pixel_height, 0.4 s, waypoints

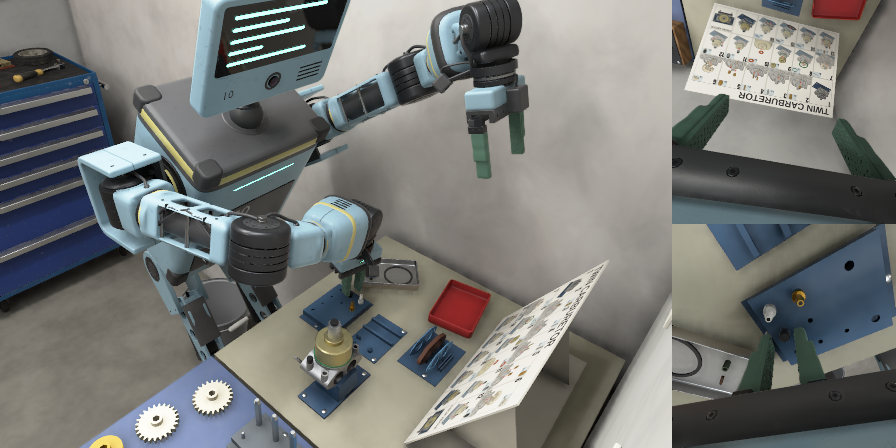R 63 786 869, -4 100 7, -84 0 -55, 22. L 282 360 719, 24 95 -22, 67 0 74, 110. Base. Camera 833, 2 57 82, 100 -3 0

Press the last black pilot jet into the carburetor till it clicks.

R351291033500501500478 L501157473 B500500500
